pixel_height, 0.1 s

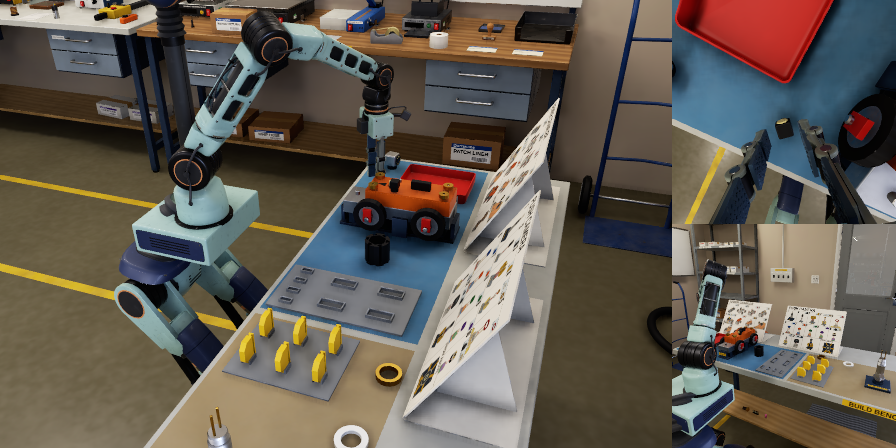R 89 777 1572, -1 100 0, 36 0 -93, 38. Base. Camera 848, -1 51 86, 100 3 0

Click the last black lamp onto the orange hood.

R374173066500499500499 B500500500
